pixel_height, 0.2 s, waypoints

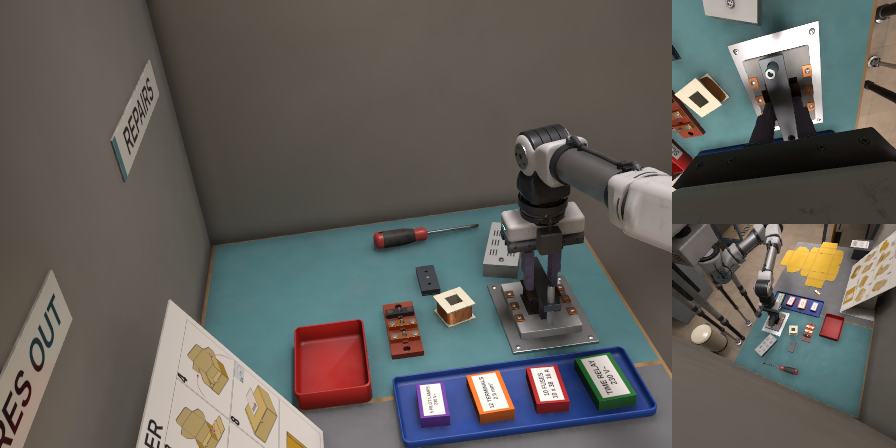R 228 715 915, 0 100 0, 100 0 7, 26. Base. Camera 785, -7 53 84, 99 13 0

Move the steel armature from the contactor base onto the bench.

R540268089500500500494 B500500500
